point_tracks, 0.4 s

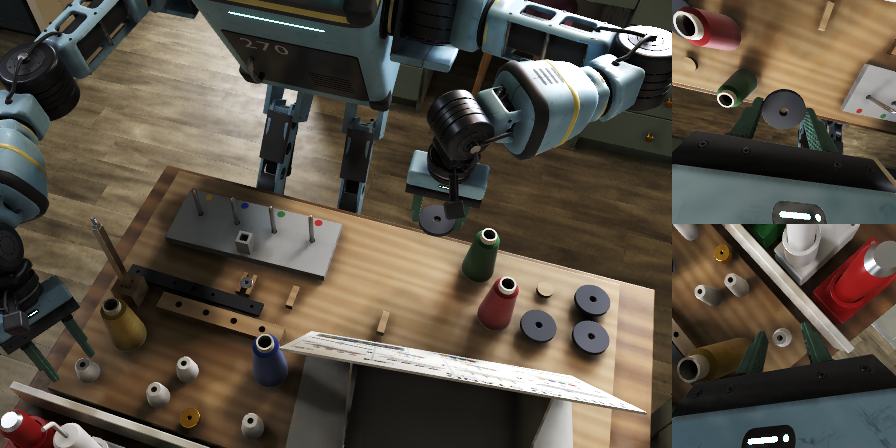R -401 206 945, 34 81 49, -74 55 -39, 48. L 161 -10 999, -1 58 81, -96 -23 15, 57. Base. Camera 966, 0 -58 -81
0: (22.3, 300.1, 0.886)
1: (88.6, 345.6, 0.958)
2: (47.8, 373.9, 0.932)
10: (448.4, 167.7, 0.901)
11: (412.9, 211.4, 1.004)
12: (460.4, 222.5, 0.993)
base: (0.000, 0.000, 0.000)

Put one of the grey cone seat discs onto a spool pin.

0: (22.4, 300.2, 0.887)
1: (88.8, 345.7, 0.958)
2: (47.9, 374.0, 0.932)
10: (382.9, 158.3, 0.918)
11: (357.1, 202.3, 1.021)
12: (397.1, 211.9, 1.011)
